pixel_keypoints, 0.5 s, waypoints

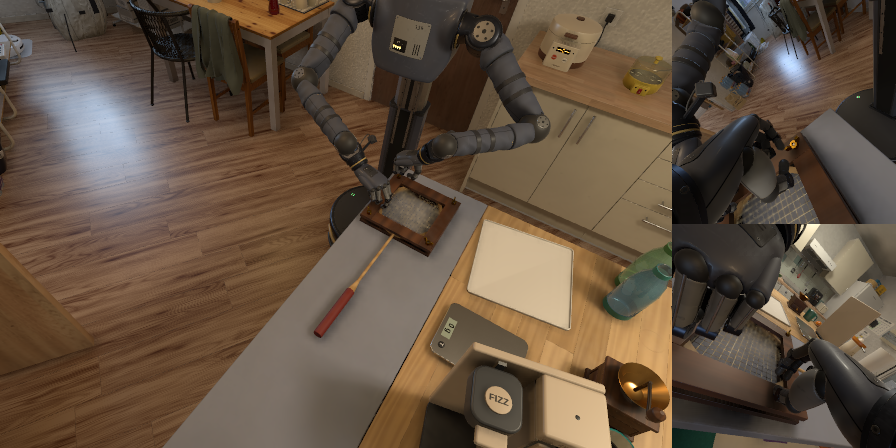R 146 -71 1270, 17 80 58, 68 32 -65, 14, tips 15 33 123, 24 62 125, 6 62 126, -10 40 66, -21 39 60. L 235 -166 1341, -6 64 77, 79 50 -36, 6, tips 15 -32 106, 18 -62 107, 7 -44 74, -10 -40 66, -21 -39 60. Base. Camera 967, 7 -64 -76

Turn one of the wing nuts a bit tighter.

R538422510536466516548473504t499478503i500500500m500500500l500500500 L583401472580443478570441471t503502500i500500500m500500500r500500500l500500500 B500500500
